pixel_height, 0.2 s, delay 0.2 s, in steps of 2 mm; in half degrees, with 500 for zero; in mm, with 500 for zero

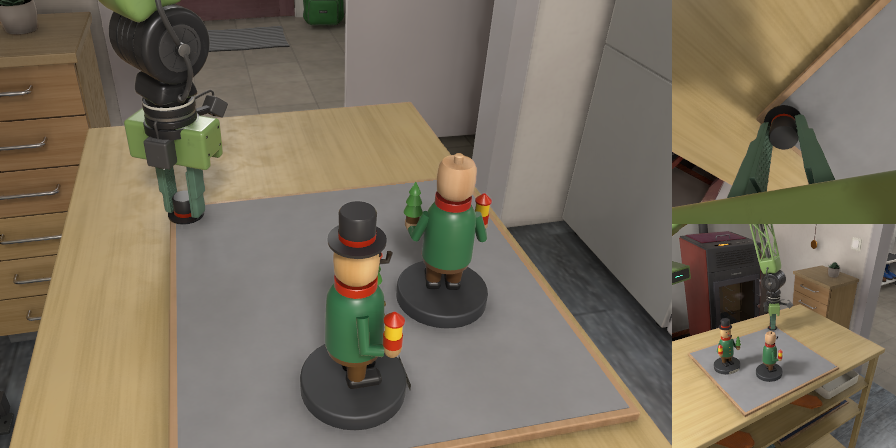R -205 481 732, 0 100 1, 95 1 -31, 29. Camera 1319, 0 56 83, 100 0 0

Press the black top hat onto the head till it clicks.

R186199429500500500492
